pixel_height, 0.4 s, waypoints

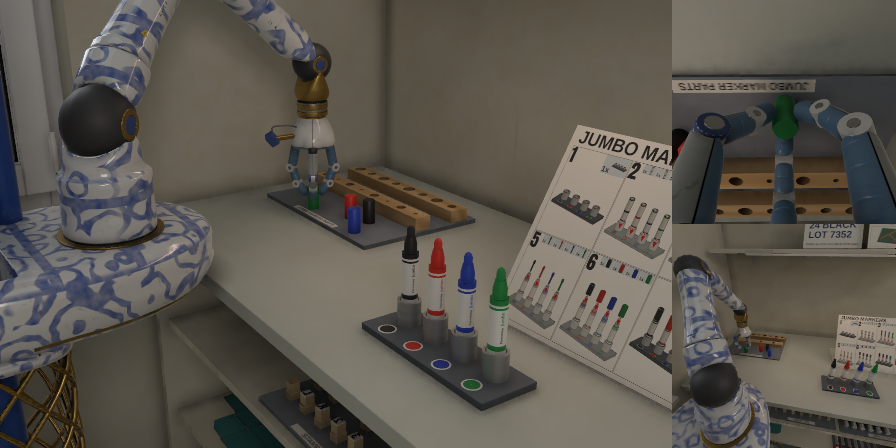R -51 474 1511, -1 100 0, -3 -1 100, 21, tips 0 -17 147, 16 9 147, -17 10 147. Base. Camera 522, 0 34 94, 100 1 0

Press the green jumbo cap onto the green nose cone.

R315174084500500500482t500520488i475486483m525486483 B500500500
